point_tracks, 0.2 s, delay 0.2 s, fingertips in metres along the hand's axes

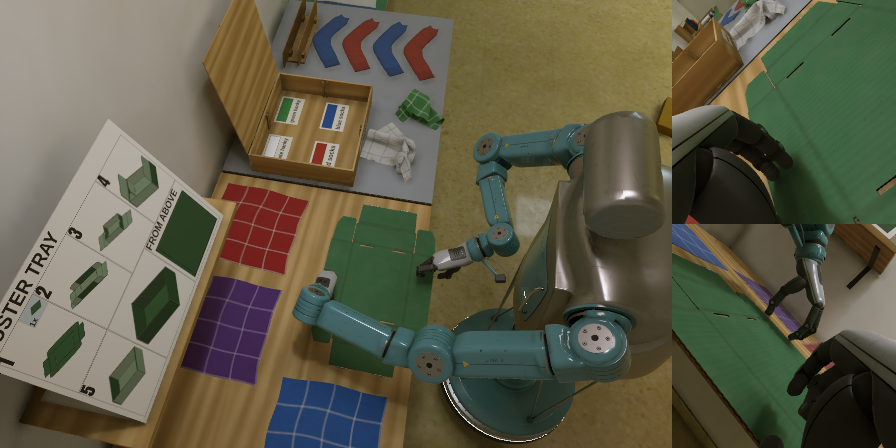R 252 144 1360, -38 52 76, -92 -11 -39, 26, tips 17 19 106, 17 75 107, 6 44 75. L -21 193 1321, 0 51 86, -17 85 -51, 58, tips 15 -10 125, 21 -83 126, 4 -83 126. Base. Camera 1256, 0 -52 -85
0: (452.9, 255.0, 1.268)
1: (435.0, 276.5, 1.368)
2: (420.8, 275.4, 1.351)
3 thumb: (0.017, 0.019, 0.106)
4 index: (0.017, 0.075, 0.107)
5 middle: (0.006, 0.044, 0.075)
10: (326.0, 277.1, 1.219)
11: (324.2, 310.1, 1.302)
12: (329.5, 282.9, 1.341)
13 thumb: (0.015, -0.010, 0.125)
14 index: (0.021, -0.083, 0.126)
15 middle: (0.004, -0.083, 0.126)
base: (0.000, 0.000, 0.000)

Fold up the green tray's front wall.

0: (454.9, 258.4, 1.288)
1: (433.5, 279.2, 1.386)
2: (420.4, 277.5, 1.365)
4 index: (0.016, 0.074, 0.108)
10: (326.2, 278.8, 1.227)
11: (324.4, 311.4, 1.310)
12: (329.7, 284.4, 1.350)
